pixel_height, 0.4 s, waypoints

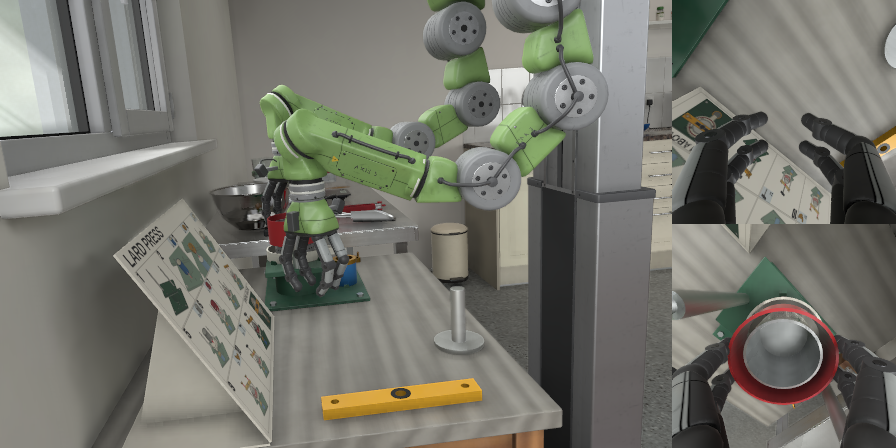R -117 225 1157, 1 100 0, -78 1 62, 106, tips 18 -62 147, 18 60 147, -18 60 147, -18 -62 147. L -57 284 862, 0 100 0, 77 0 -64, 37, tips 18 27 146, 18 -26 147, -18 -26 147, -18 27 147. Base. Camera 399, -2 21 98, 100 7 0

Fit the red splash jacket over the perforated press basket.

R293231144500500500485t500522501i500465500m500465500r500535501 L315282115500500500501t500500500i500500500m500500500r500500500 B500500500
